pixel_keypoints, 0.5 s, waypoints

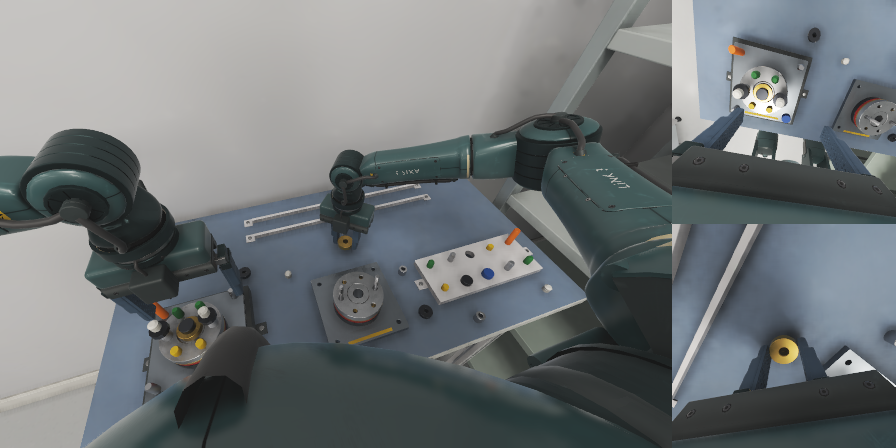R 24 41 648, 0 67 74, 93 28 -25, 38. L -198 102 369, 0 67 74, 95 -23 20, 107. Base. Camera 532, 0 -67 -74

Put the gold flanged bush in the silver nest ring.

R512465451501516456520525460 B500500500
